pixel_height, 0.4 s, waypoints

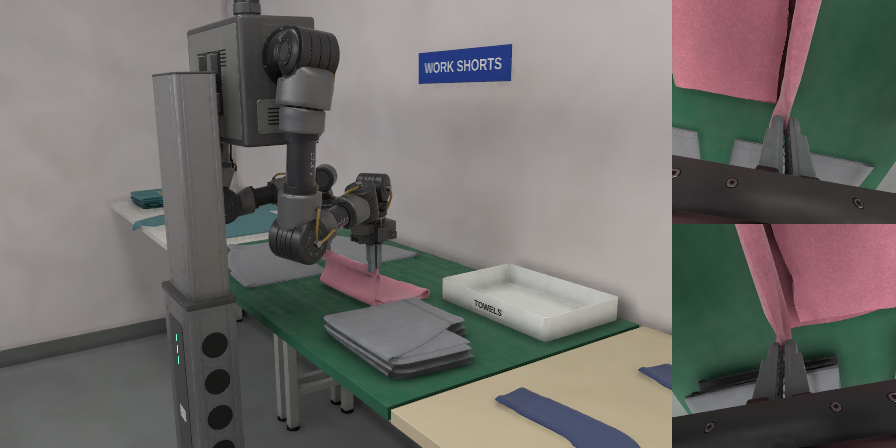R 85 454 1550, 0 100 0, 87 0 50, 4. L -44 456 1758, -1 100 0, -87 -1 -50, 4. Base. Camera 566, -1 21 98, 100 3 0

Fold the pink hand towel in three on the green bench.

R389267102500500499496 L339249100501500500496 B500500500
